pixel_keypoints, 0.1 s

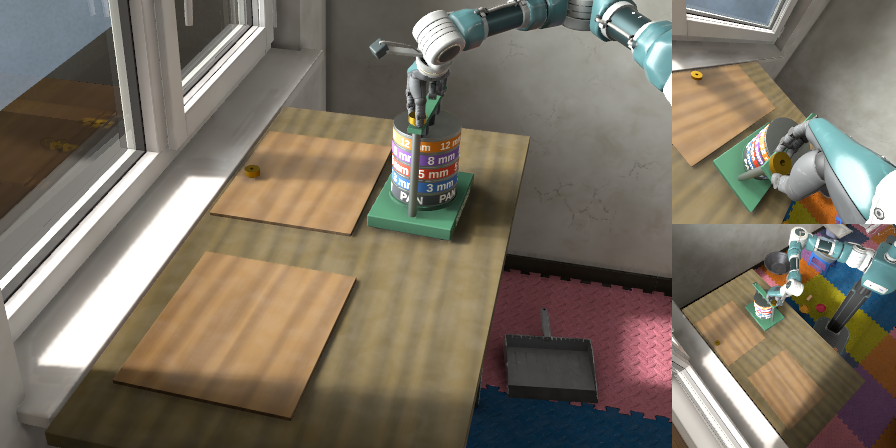R 156 -208 1808, -1 85 53, -3 -53 85, 26, tips 13 24 124, 24 66 125, 5 65 125, -10 42 56, -22 42 51. Base. Camera 1052, 0 -84 -54

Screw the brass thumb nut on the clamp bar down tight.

R583248500577341504584331496t505527491i498489497m500487495r500501499l501499501 B500500500
